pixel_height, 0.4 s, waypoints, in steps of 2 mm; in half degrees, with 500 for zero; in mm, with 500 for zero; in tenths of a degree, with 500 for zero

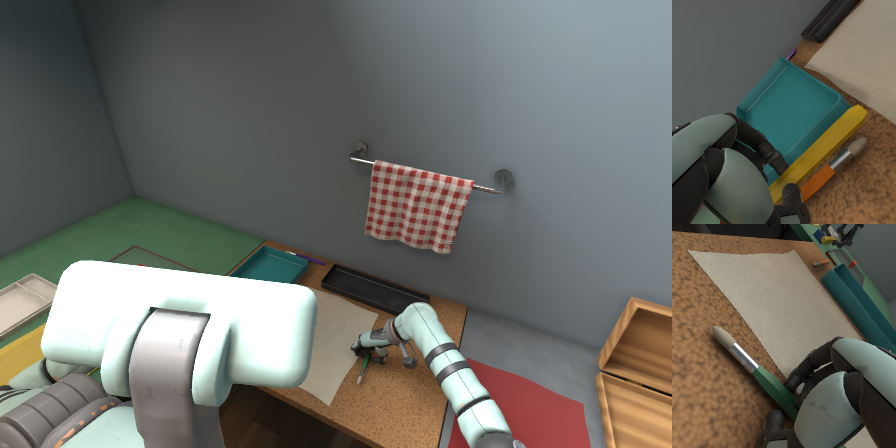R 111 762 541, 0 100 0, -94 0 35, 10, tips 14 24 90, 14 56 91, 5 37 63. L -289 709 602, 6 99 14, -41 15 -90, 4, tips 14 -26 90, 15 -48 92, 5 -37 53. Base. Camera 1559, 2 55 84, 100 -4 0

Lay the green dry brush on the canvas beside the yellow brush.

R368359397500500500495t500503500i500493501m500500500 L253317427488502506496t500496498i501505497m500499500 B500500500
